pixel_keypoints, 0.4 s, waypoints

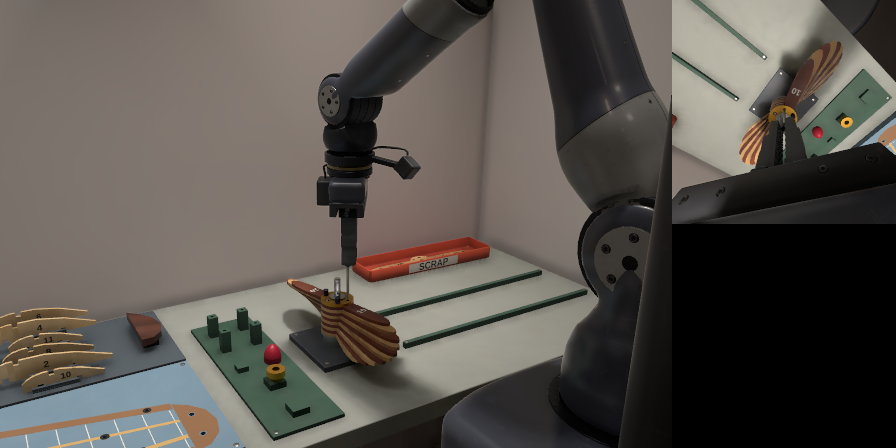R 19 45 924, 0 95 30, -9 30 -95, 7. Base. Camera 476, 0 -95 -30

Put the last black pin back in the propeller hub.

R512431502513547500511554504 B500500500
